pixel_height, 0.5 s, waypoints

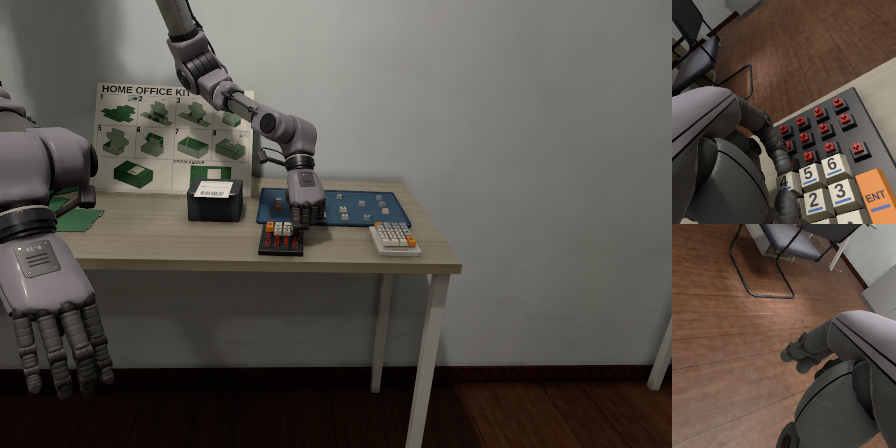R -274 367 472, 0 100 0, 71 0 -71, 96, tips 15 -12 123, 26 105 124, 5 106 125, -16 106 122, -40 102 103. L -58 436 1012, 0 100 0, -28 0 96, 5, tips 15 -31 108, 22 -58 110, 5 -43 70, -11 -40 63, -27 -38 57. Base. Camera 460, 2 38 93, 100 -6 0

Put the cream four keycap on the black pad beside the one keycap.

L296230028500500500507t500505500i500496500m500500501r500500500l500500500 B500500500
